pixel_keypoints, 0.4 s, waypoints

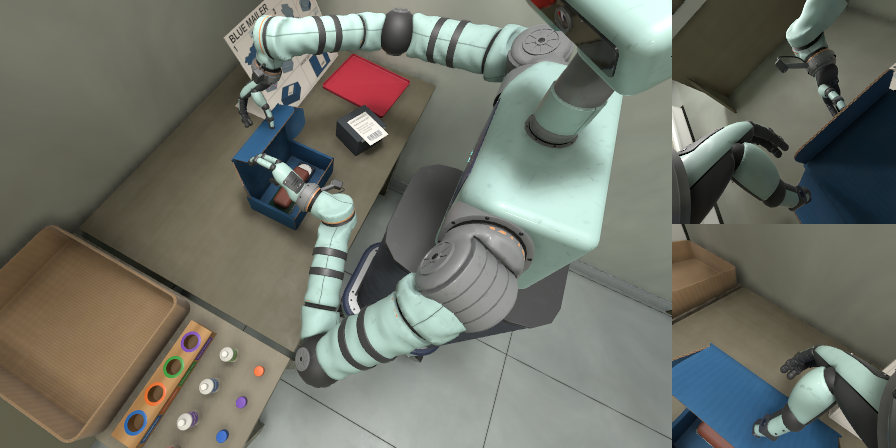R -192 -249 765, 11 79 60, -87 -22 45, 65, tips 13 -1 104, 18 77 106, 3 77 106. L -163 -122 708, -74 -20 64, 44 57 69, 52, tips 13 -7 104, 18 -72 105, 3 -72 105. Base. Camera 1574, 5 -42 -91

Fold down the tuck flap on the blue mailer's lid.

R402251465424335480411333457t501530497i500483500m500489499 L436430411426448447399414455t500501500i500500500m500500500 B500500500
